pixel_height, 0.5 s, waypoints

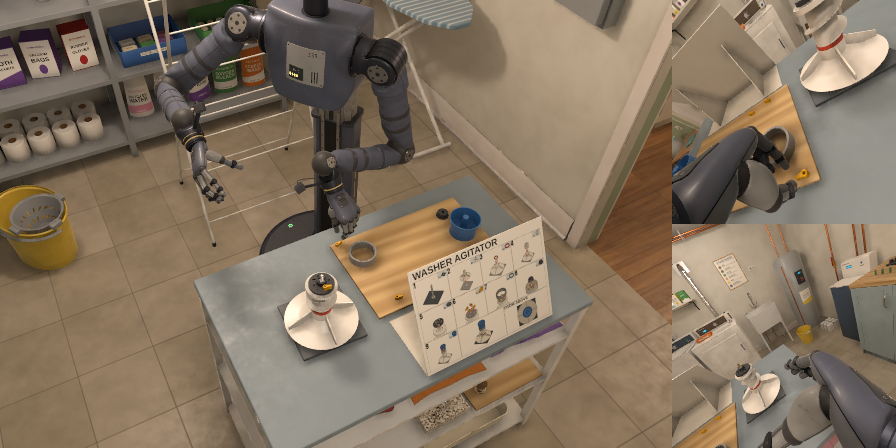R -265 1165 1234, 84 47 -27, -30 0 -95, 96, tips 15 -12 123, 21 106 124, 4 106 125, -13 107 122, -28 104 102. L 38 1396 1256, -1 100 0, -62 0 79, 7, tips 15 -31 124, 16 -62 125, 7 -44 74, -10 -40 66, -21 -39 59. Base. Camera 1455, 1 73 68, 100 -2 0

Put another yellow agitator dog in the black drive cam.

R229180290 L339237036500500500499t500500500i500499500m500500500r500500500l500500500 B500500500
